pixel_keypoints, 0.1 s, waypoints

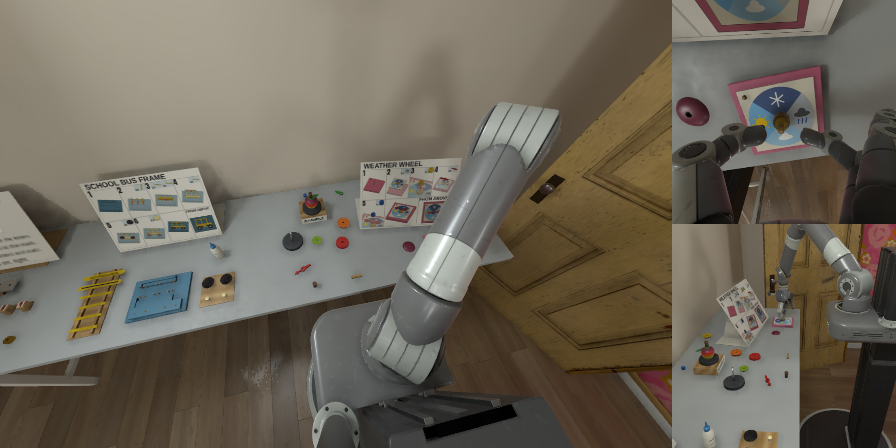R 476 68 938, 0 58 81, 100 2 -2, 41, tips 0 -34 158, 30 119 162, 0 31 160, -30 125 157. Base. Camera 1707, 0 -58 -81

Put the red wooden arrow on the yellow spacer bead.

R623494475601519477618520478t500499500i500504496m500500500r500500500 B501500500
